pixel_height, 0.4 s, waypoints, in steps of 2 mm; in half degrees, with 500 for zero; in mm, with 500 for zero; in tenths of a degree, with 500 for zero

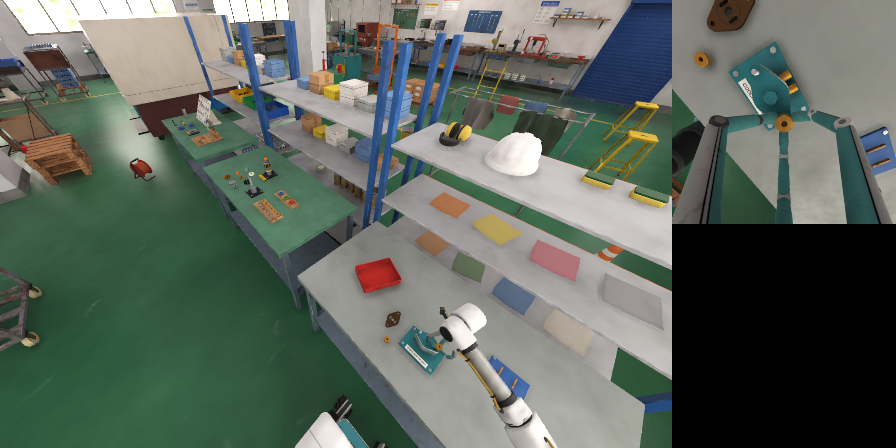R 422 1020 294, -1 100 0, 95 1 -30, 22, tips 0 -18 198, 15 9 199, -15 8 199. Base. Camera 1986, 0 71 71, 100 0 0

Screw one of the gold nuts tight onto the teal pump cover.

R438346484500521500502t500499500i501501500m500500500
